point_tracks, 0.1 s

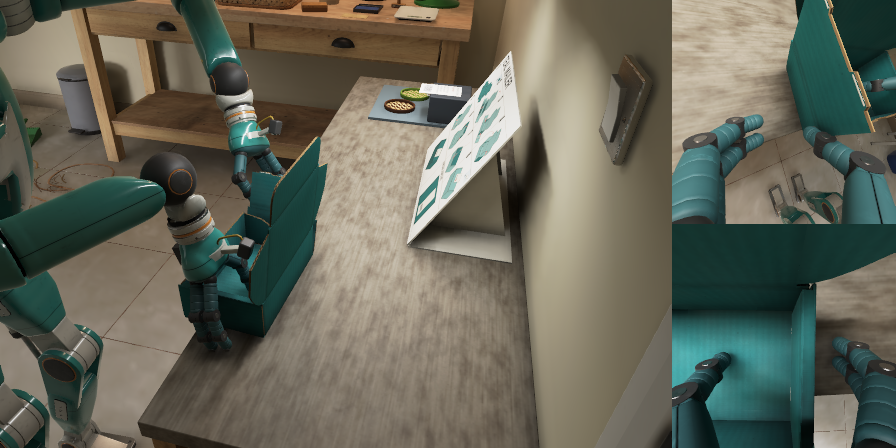R -156 137 792, 28 84 46, -24 53 -81, 112, tips 0 -68 144, 12 60 147, -12 62 146. L -136 -51 987, 29 96 -1, -53 15 -83, 43, tips 0 30 145, 12 -30 146, -12 -30 146. Base. Camera 1383, 2 -82 -57
0: (202.4, 248.4, 0.736)
1: (249.9, 285.2, 0.845)
2: (215.2, 342.9, 0.738)
3: (0.000, -0.068, 0.144)
4: (0.012, 0.060, 0.147)
5: (-0.012, 0.062, 0.146)
10: (245.8, 137.0, 0.989)
11: (253.2, 198.5, 0.961)
12: (274.4, 194.9, 1.014)
13: (0.000, 0.030, 0.145)
14: (0.012, -0.030, 0.146)
15: (-0.012, -0.030, 0.146)
base: (0.000, 0.000, 0.000)

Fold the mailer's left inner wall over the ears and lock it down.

0: (204.1, 259.0, 0.749)
1: (245.7, 302.2, 0.848)
2: (214.8, 349.8, 0.749)
3: (0.000, -0.048, 0.147)
4: (0.012, 0.060, 0.146)
5: (-0.012, 0.057, 0.147)
10: (246.5, 135.1, 0.973)
11: (247.2, 197.0, 0.931)
12: (273.2, 196.1, 1.001)
13: (0.000, 0.044, 0.146)
14: (0.012, -0.035, 0.147)
15: (-0.012, -0.034, 0.147)
